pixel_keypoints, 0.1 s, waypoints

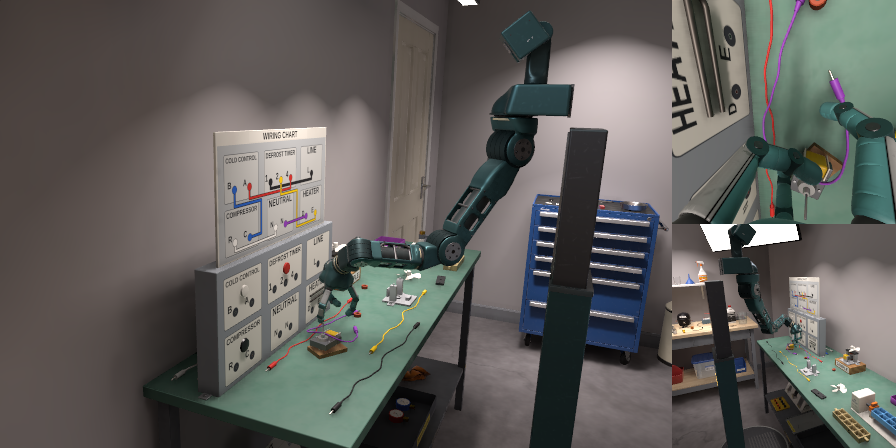R -18 253 1541, -18 89 41, 56 44 -70, 77, tips 0 30 107, 48 28 153, -48 28 153. Base. Camera 1504, 3 -98 -21

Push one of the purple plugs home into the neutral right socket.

R498588497483627495499653499t500499499i500500500m500500500 B500500500
